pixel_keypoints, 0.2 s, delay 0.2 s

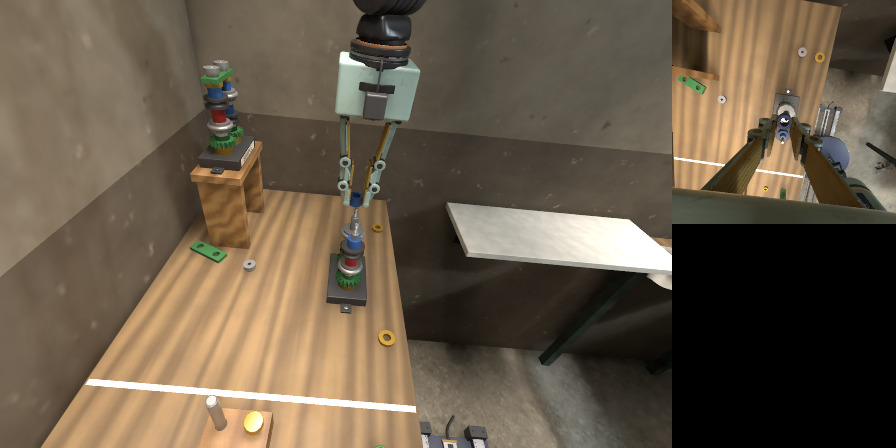R 42 -62 608, -9 78 62, 100 9 4, 25. Base. Camera 566, 8 -78 -62

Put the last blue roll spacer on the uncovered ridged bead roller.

R531368498514453498530455497 B500500500
